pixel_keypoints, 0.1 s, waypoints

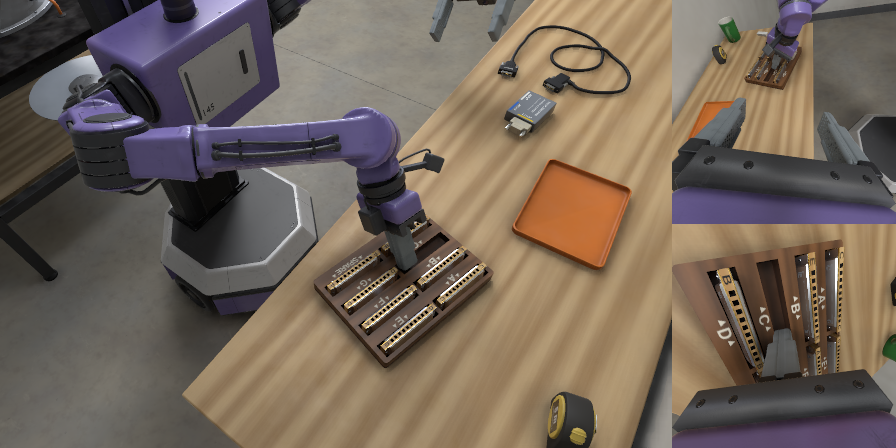R 111 55 715, 32 82 47, 53 26 -81, 0. L 216 -325 759, -33 94 -5, -76 -24 60, 94. Camera 638, -3 -60 -80

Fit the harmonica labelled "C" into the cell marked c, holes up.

R523440520541530522551536518 L649127500596212500659210500
